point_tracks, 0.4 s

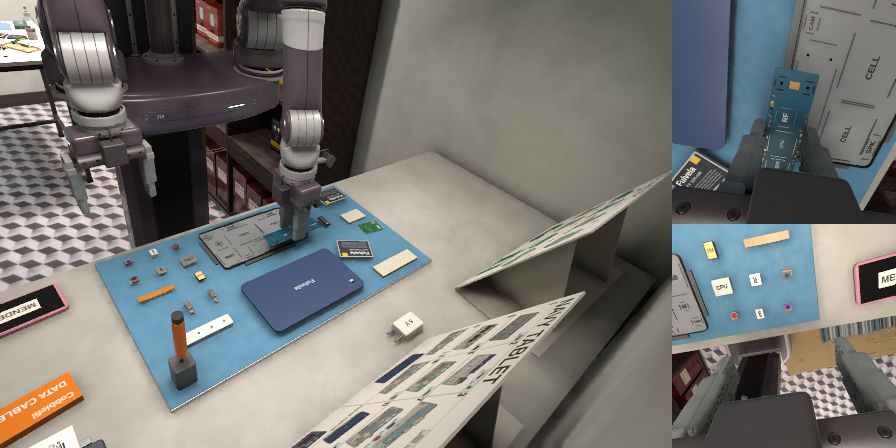R -366 -48 680, -14 79 60, -76 31 -58, 94. L -89 7 839, -14 79 60, -64 -54 55, 35. Base. Camera 578, 14 -79 -60
0: (102.0, 127.6, 0.608)
1: (151.5, 185.6, 0.713)
2: (78.8, 203.7, 0.647)
10: (296.4, 176.9, 0.767)
11: (284.2, 219.4, 0.855)
12: (299.7, 233.8, 0.824)
base: (0.000, 0.000, 0.000)

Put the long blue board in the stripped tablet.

0: (102.4, 127.6, 0.608)
1: (151.8, 185.6, 0.713)
2: (79.1, 203.8, 0.647)
10: (281.2, 182.7, 0.779)
11: (270.8, 224.3, 0.866)
12: (284.5, 237.8, 0.837)
